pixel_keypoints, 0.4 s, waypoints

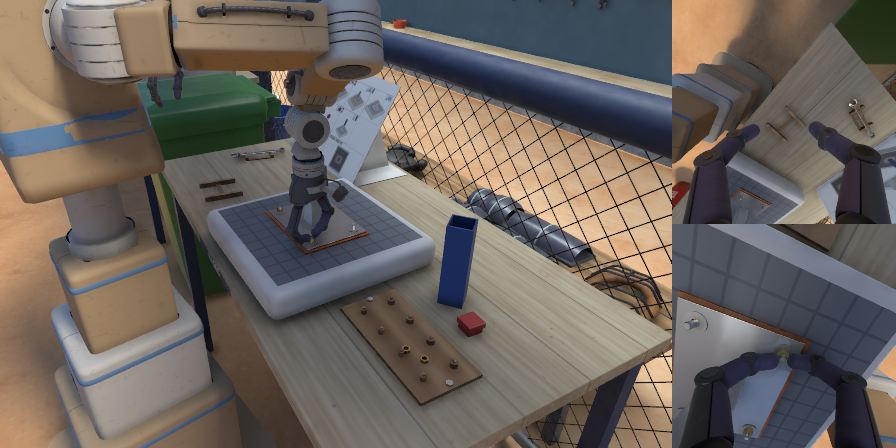R -50 31 990, 0 87 50, -65 38 -66, 8, tips 0 -13 130, 0 11 131. L -430 -324 1270, 1 87 49, 32 -47 82, 57, tips 0 37 146, 0 -36 146. Base. Camera 599, -1 -87 -50

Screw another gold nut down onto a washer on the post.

R472440501480521491469522509t500505498i500493496 L325238500t500500500i500500500 B500500500
